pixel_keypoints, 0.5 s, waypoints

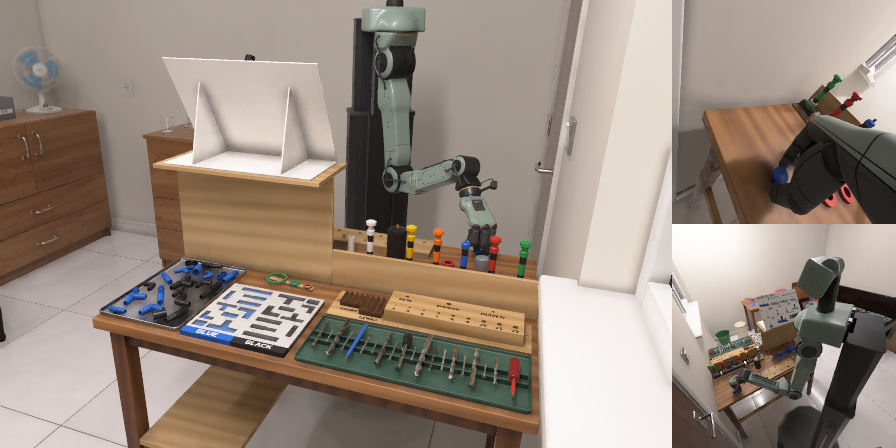R 440 81 1575, -2 94 35, 18 35 -92, 13, tips 20 33 148, 21 77 150, 8 52 89, -13 48 79. Base. Camera 642, 2 -94 -35

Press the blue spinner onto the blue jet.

R648453474642509471645512478t500512497i501488497m500500493r500500495 B500500500
